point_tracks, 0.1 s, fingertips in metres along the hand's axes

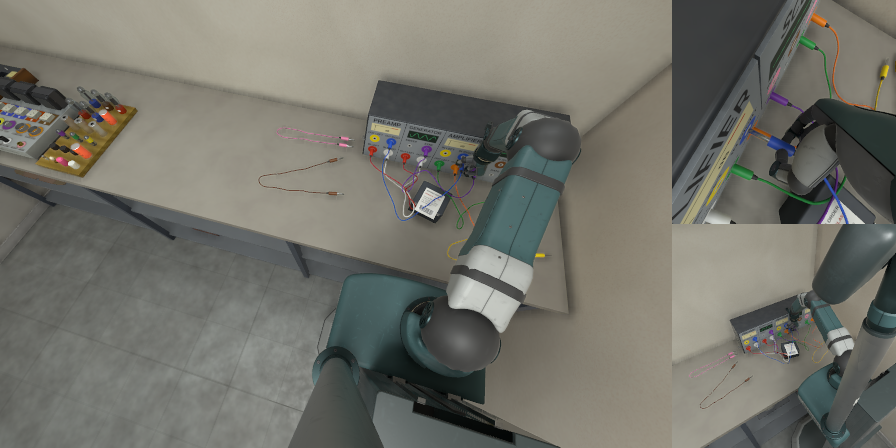R 476 -213 978, -46 -5 89, 74 53 42, 2, tips 17 35 105, 18 58 108, 6 45 62. Base. Camera 1756, 0 -41 -91
0: (488.8, 163.1, 0.872)
1: (456.3, 166.2, 0.973)
2: (459.3, 169.7, 0.982)
3 thumb: (0.017, 0.035, 0.105)
4 index: (0.018, 0.058, 0.108)
5 middle: (0.006, 0.045, 0.062)
base: (0.000, 0.000, 0.000)

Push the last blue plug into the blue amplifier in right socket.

0: (488.8, 162.3, 0.873)
1: (456.5, 165.6, 0.975)
2: (459.2, 168.7, 0.984)
3 thumb: (0.020, 0.049, 0.098)
4 index: (0.022, 0.042, 0.098)
5 middle: (0.006, 0.046, 0.062)
